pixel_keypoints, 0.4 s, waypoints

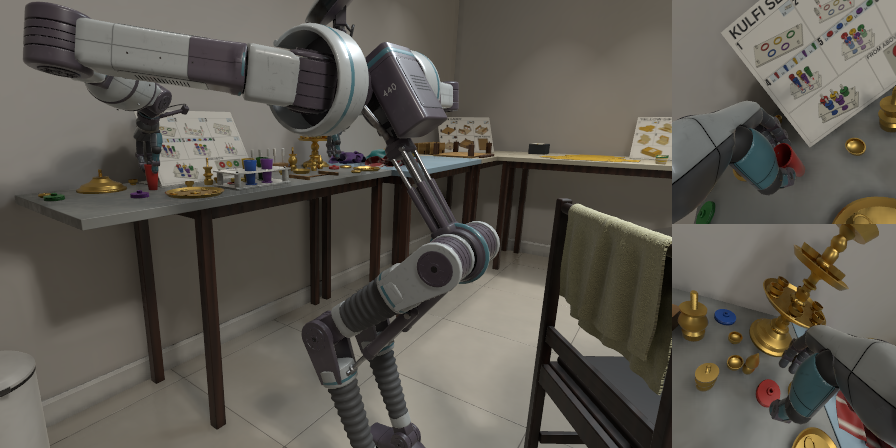R -7 -341 2040, -1 97 26, -31 -25 92, 60, tips 21 18 153, 34 98 154, 9 98 155. L -614 -189 1388, -1 97 24, 70 17 -69, 33, tips 22 -32 152, 34 -86 154, 8 -85 153. Base. Camera 1047, 0 -97 -24

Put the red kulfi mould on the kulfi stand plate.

R498357500500396497495394503t500500500 L312350497318406501314404494t502475493i498514497m500512496 B500500500
